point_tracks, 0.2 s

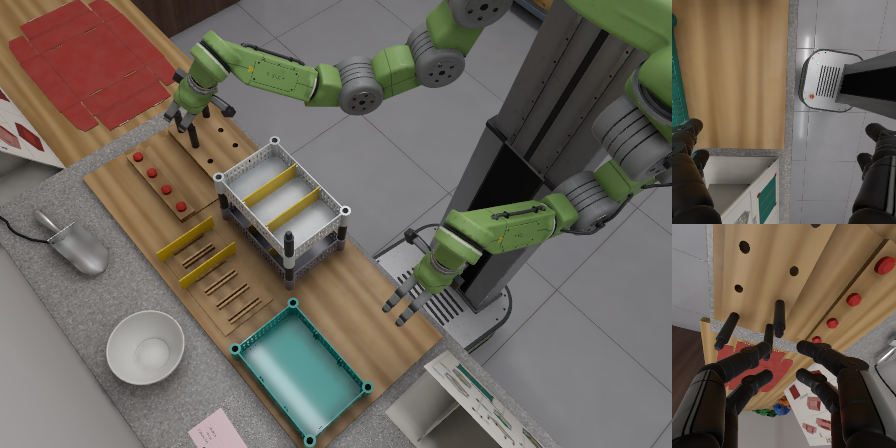R -343 -250 1272, -47 25 85, -41 79 -46, 28, tips 18 -22 146, 18 22 147, -18 22 147, -18 -21 146. L 179 129 1142, -11 43 90, 74 -57 36, 126, tips 18 91 134, 18 -92 135, -18 -91 135, -18 92 135. Base. Camera 1184, 6 -48 -88
0: (196.4, 87.8, 1.171)
1: (188.2, 104.6, 1.283)
2: (176.9, 119.6, 1.261)
3: (0.018, -0.022, 0.146)
4: (0.018, 0.022, 0.147)
5: (-0.018, 0.022, 0.147)
6: (-0.018, -0.021, 0.146)
10: (440.0, 265.3, 1.034)
11: (447.9, 265.3, 1.168)
12: (398.4, 309.1, 1.116)
13: (0.018, 0.091, 0.134)
14: (0.018, -0.092, 0.135)
15: (-0.018, -0.091, 0.135)
16: (-0.018, 0.092, 0.135)
base: (0.000, 0.000, 0.000)

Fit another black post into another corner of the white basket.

0: (194.7, 89.1, 1.184)
1: (187.4, 105.3, 1.298)
2: (175.7, 119.7, 1.276)
3: (0.018, -0.021, 0.146)
5: (-0.018, 0.021, 0.147)
6: (-0.018, -0.022, 0.147)
10: (440.0, 265.5, 1.034)
11: (448.0, 265.4, 1.168)
12: (398.4, 309.2, 1.116)
13: (0.018, 0.092, 0.134)
